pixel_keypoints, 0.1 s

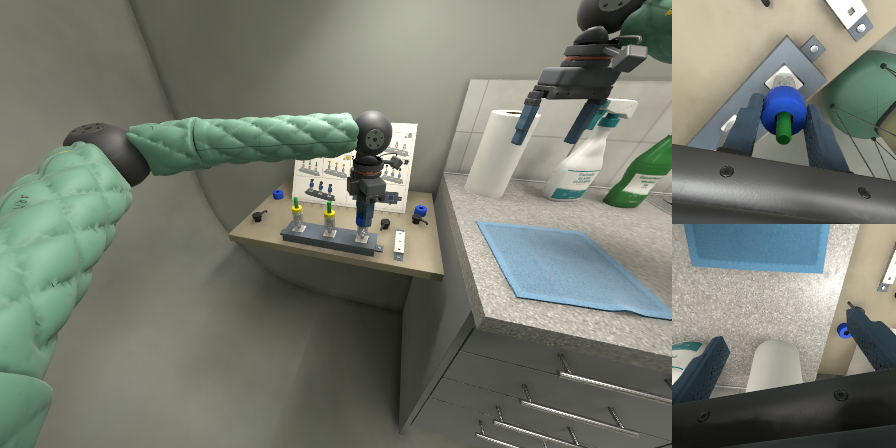R 439 -180 468, 0 81 58, -100 5 -6, 110. L 73 -18 588, 0 81 58, 28 56 -78, 38. Camera 428, 0 -81 -58

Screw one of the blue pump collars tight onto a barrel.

R743266501736369501678371500 L530424501533499496521479506
